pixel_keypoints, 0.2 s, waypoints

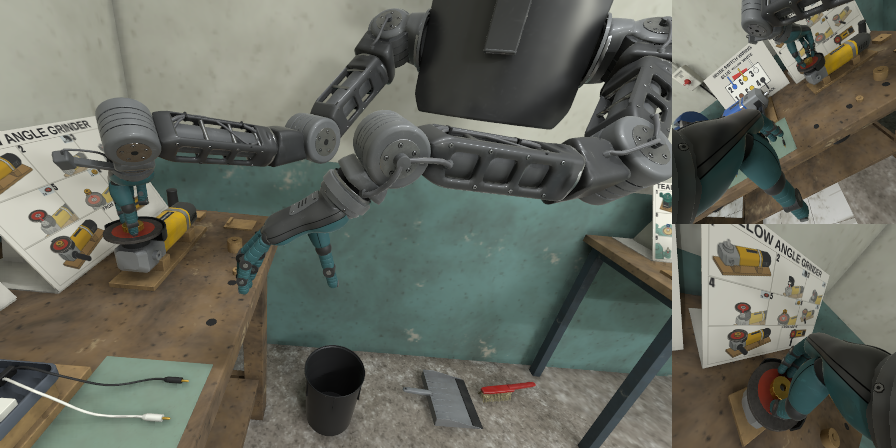R -398 -3 605, -12 88 45, -59 -43 68, 42, tips 14 18 124, 24 74 125, 6 77 125, -10 42 59. L -63 76 440, -10 90 43, 99 7 8, 96, tips 15 12 123, 21 -106 124, 4 -106 125, -13 -107 122. Base. Camera 427, 10 -90 -43

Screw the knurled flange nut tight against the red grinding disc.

R286406503305504518287489483t501499500i500500500m500497500r500499505 L458462501494583501412576498 B500500501
